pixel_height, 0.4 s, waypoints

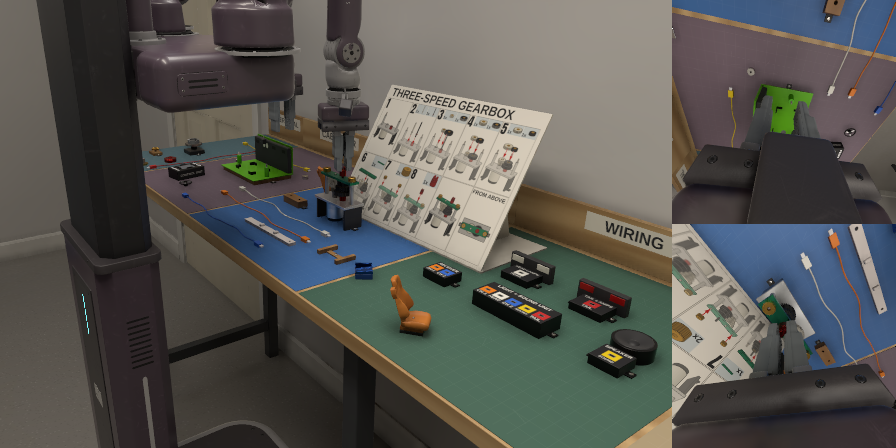R 17 333 1208, 0 100 0, -97 0 -22, 9. L -128 312 1480, 1 100 0, -81 1 -58, 30. Base. Camera 464, 0 36 93, 100 -1 0

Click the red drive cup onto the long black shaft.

R342162133499500501491 L282124152500500500500 B500500500
